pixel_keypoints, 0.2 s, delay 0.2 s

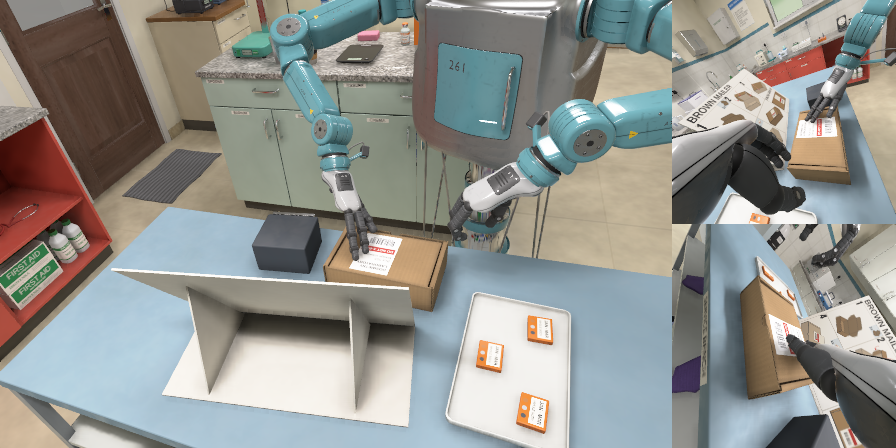R 15 21 978, -12 83 54, 31 55 -78, 28, tips 56 104 74, 27 143 97, 4 151 105. L 239 3 763, 4 60 80, 96 -24 13, 40, tips 15 -19 124, 22 -74 125, 4 -74 125. Base. Camera 676, -11 -78 -62

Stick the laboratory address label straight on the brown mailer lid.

R514447507502507510511529505t500500500i500500500m500503496 L654429500654494501621508500t500500500i500500500m500500500 B500500500
